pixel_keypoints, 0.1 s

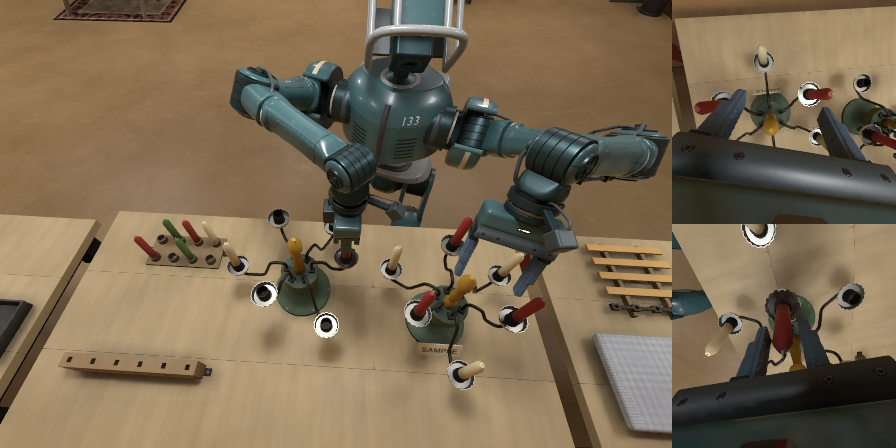R 22 32 644, -1 56 83, -6 83 -56, 34. L 251 87 505, -17 83 53, -93 -31 19, 85. Base. Camera 846, 1 -56 -83

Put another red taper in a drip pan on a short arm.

R511445438510485452508524443 L687485500 B500500500
